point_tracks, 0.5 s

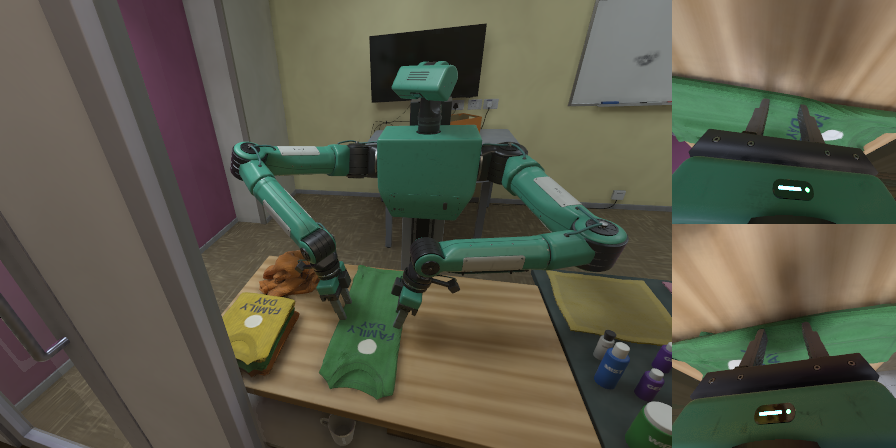R 25 235 887, 34 86 39, 28 -49 83, 52. L 168 247 840, -20 82 54, -29 47 -83, 43. Base. Camera 1458, -7 -88 -48
0: (328.9, 272.6, 0.841)
1: (340.4, 315.8, 0.857)
2: (346.9, 297.7, 0.917)
10: (413.2, 283.3, 0.775)
11: (396.7, 324.3, 0.814)
12: (399.6, 307.5, 0.866)
base: (0.000, 0.000, 0.000)

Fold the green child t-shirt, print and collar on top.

0: (329.1, 273.3, 0.842)
1: (341.1, 315.1, 0.863)
2: (346.7, 299.5, 0.914)
10: (412.9, 284.0, 0.777)
11: (396.4, 324.9, 0.815)
12: (399.3, 308.1, 0.867)
